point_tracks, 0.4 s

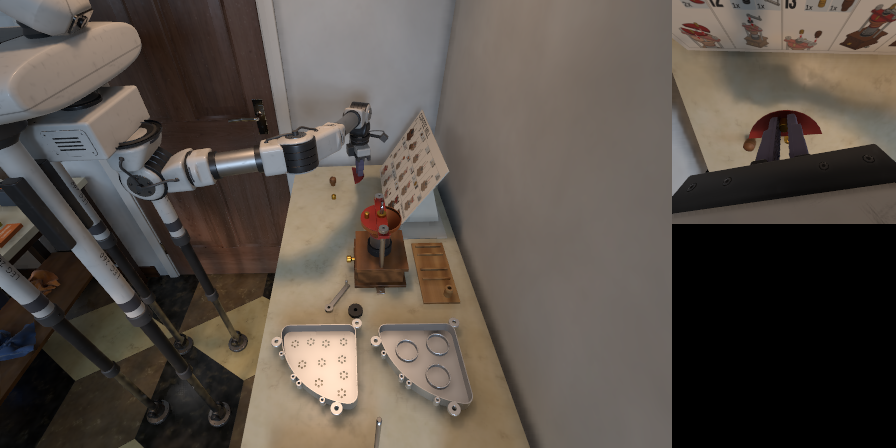R 88 -195 1213, 5 74 67, 23 64 -73, 12. Base. Camera 786, -5 -74 -67
0: (358.7, 140.8, 1.133)
1: (357.5, 168.2, 1.225)
2: (359.9, 172.6, 1.202)
base: (0.000, 0.000, 0.000)

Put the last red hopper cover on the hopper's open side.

0: (365.4, 135.3, 1.036)
1: (364.1, 166.4, 1.123)
2: (365.7, 169.4, 1.108)
